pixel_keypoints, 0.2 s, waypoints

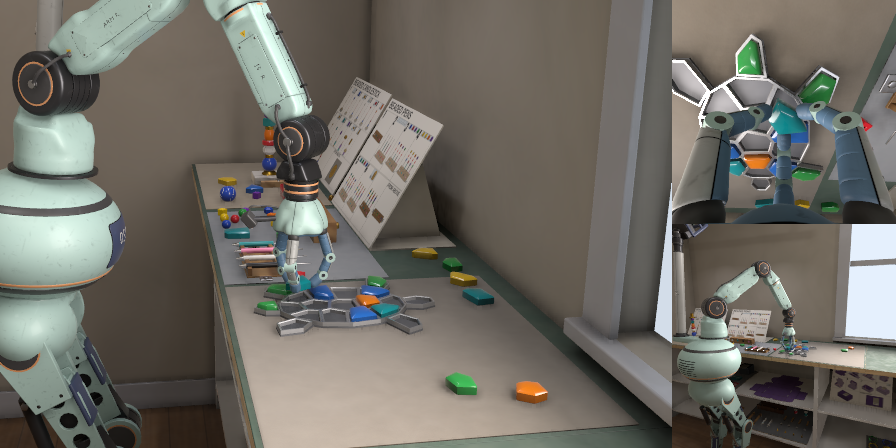R -63 99 1613, -2 96 27, 26 -25 93, 32, tips 0 -23 146, 21 12 146, -21 12 146. Base. Camera 1362, 2 -97 -26

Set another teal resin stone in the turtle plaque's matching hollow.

R464485501460589505466579496t500505498i493496497m508495497 B500500500
